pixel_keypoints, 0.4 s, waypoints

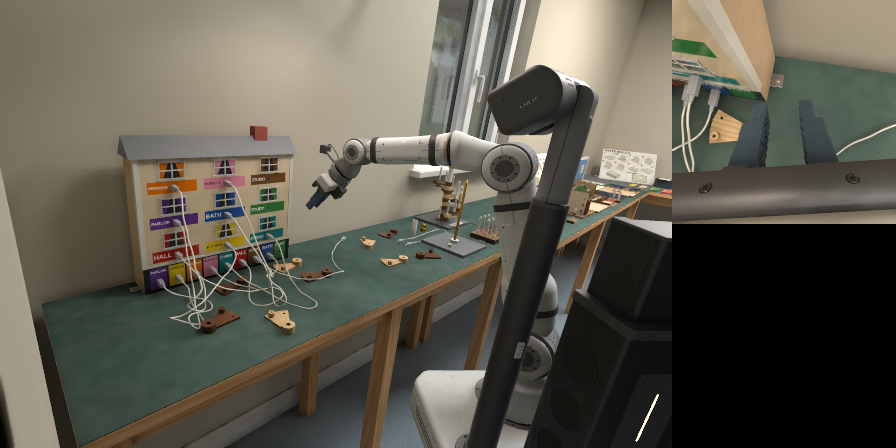R -67 -61 1094, -58 59 56, 55 -23 80, 24. Base. Camera 1246, 9 -94 -32

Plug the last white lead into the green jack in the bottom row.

R540418615516461588517457590
